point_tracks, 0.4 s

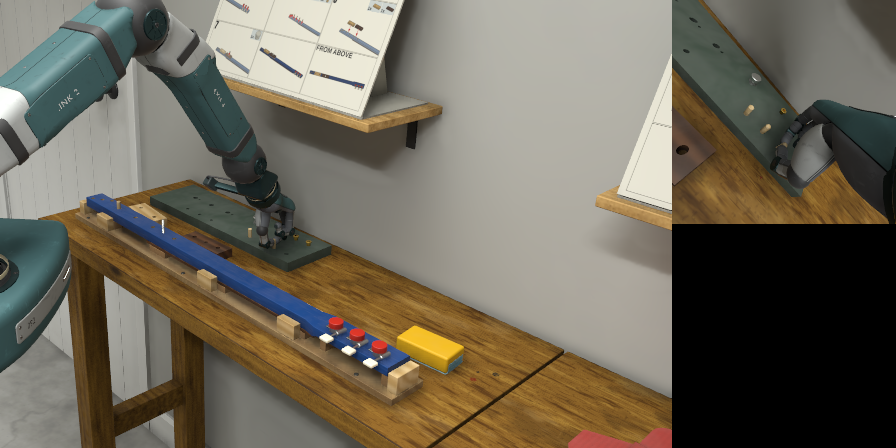R -118 45 1545, -5 92 39, 55 -30 78, 0, tips 18 36 105, 19 55 107, 6 43 70. Base. Camera 1547, 5 -92 -39
0: (275.6, 188.2, 1.498)
1: (271.0, 247.7, 1.537)
2: (277.4, 244.4, 1.553)
3: (0.018, 0.036, 0.105)
4: (0.019, 0.055, 0.107)
5: (0.006, 0.043, 0.070)
base: (0.000, 0.000, 0.000)

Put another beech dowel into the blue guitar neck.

0: (274.6, 178.7, 1.491)
1: (270.0, 238.8, 1.530)
2: (276.4, 235.4, 1.546)
3: (0.018, 0.040, 0.104)
4: (0.020, 0.051, 0.106)
5: (0.006, 0.043, 0.065)
